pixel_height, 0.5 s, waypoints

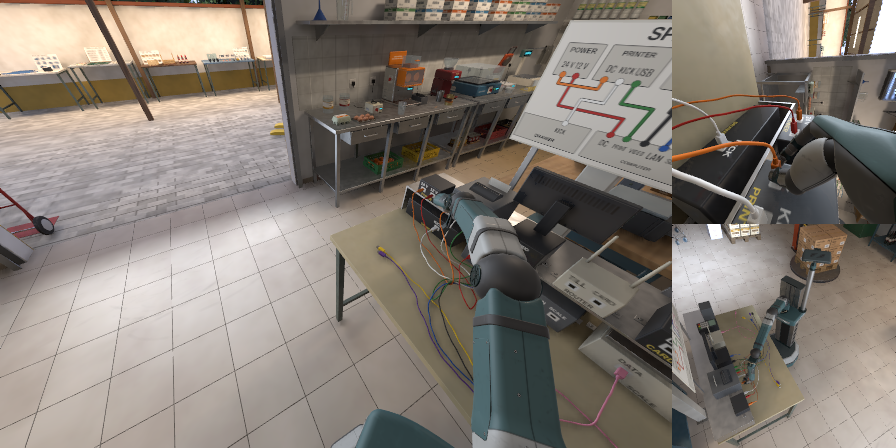R 464 574 726, 63 70 34, -46 -1 89, 0, tips 16 36 124, 17 56 125, 6 39 69. Base. Head 32 42. Camera 766, 0 67 74, 100 0 0

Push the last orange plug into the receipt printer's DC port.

R449208192500500499500t504524490i503478490m500500500 B501500500
